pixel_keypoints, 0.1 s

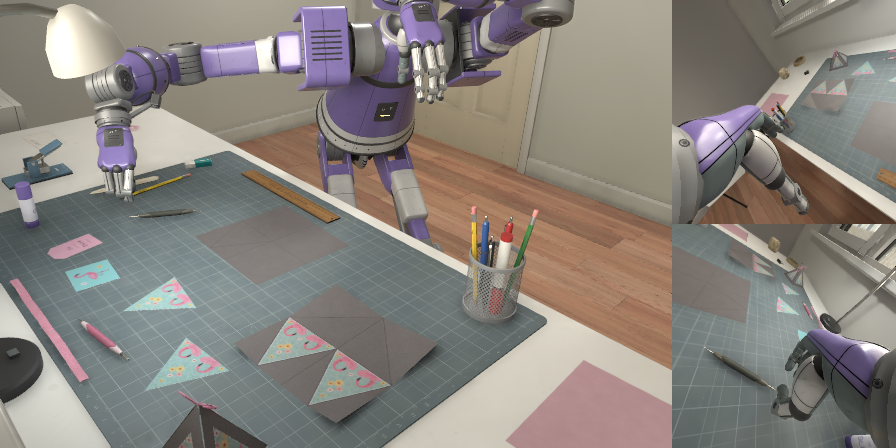R -396 -49 1145, -1 88 48, 23 47 -85, 13, tips 17 27 106, 17 67 107, 6 43 74, -10 40 66. L 135 -243 1045, -1 88 48, -22 -47 85, 96, tips 15 12 123, 21 -106 124, 4 -106 125, -13 -107 122. Camera 559, 1 -88 -48

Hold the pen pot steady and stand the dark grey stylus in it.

R285375501296456503295469499t500500500i500500500m500500500r500500500 L581187500
